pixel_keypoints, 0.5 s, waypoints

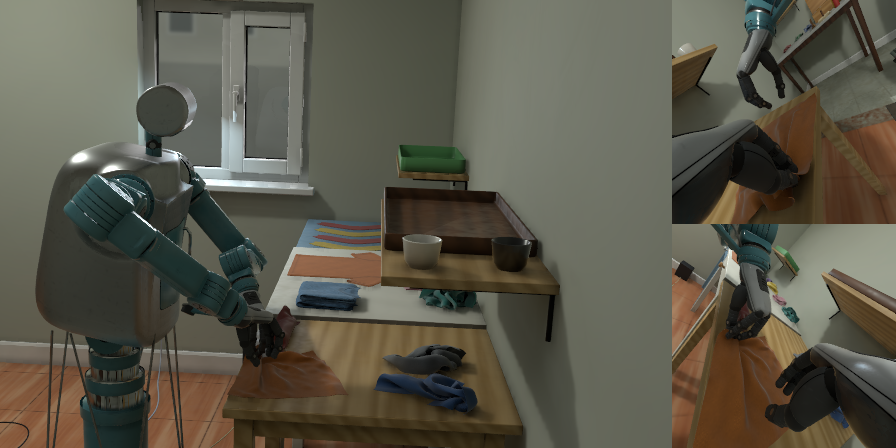R -153 277 1739, 18 93 31, 66 -35 66, 25, tips 15 27 124, 21 67 125, 4 67 125. L -189 292 1896, 4 100 9, -53 -5 85, 0, tips 14 -38 125, 21 -48 125, 5 -50 125. Base. Camera 710, 4 -98 -21

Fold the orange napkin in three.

R441610530439694525452679531t500500500i501501500m500500500 L415611500416687500419689500t504475489i498514494m500508496 B500500500
